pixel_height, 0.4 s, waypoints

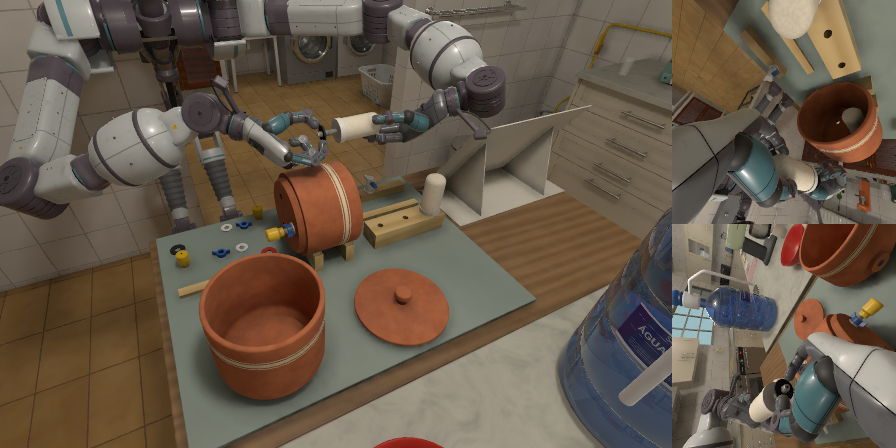R -21 370 744, 91 -5 40, 35 61 -71, 16, tips 25 32 134, 26 82 135, 9 55 80. L 95 369 790, -95 -11 -30, 28 -76 -59, 41, tips 22 -28 153, 30 -88 154, 5 -90 154. Base. Camera 656, 1 64 77, 100 -2 0

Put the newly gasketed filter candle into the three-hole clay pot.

R327133287500500500485t500502499i501496499m500500500 L373125288500500500485t502475494i499516496m500510497 B500500500
